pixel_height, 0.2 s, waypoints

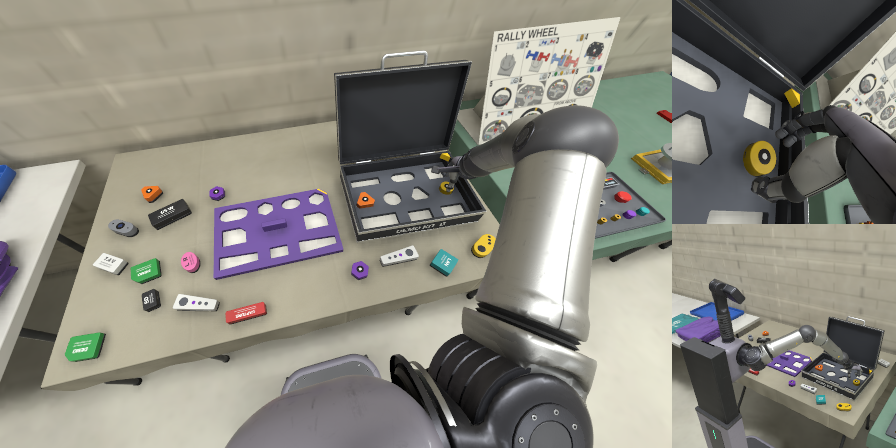R 343 585 529, 1 100 1, 28 -2 96, 48, tips 12 9 105, 20 69 106, 5 70 106, -8 34 55. Base. Head -14 57. Camera 664, 0 84 54, 100 0 0

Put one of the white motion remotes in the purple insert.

R441190102499481500499t500500500i500500500m500500500r500500499 B500500500
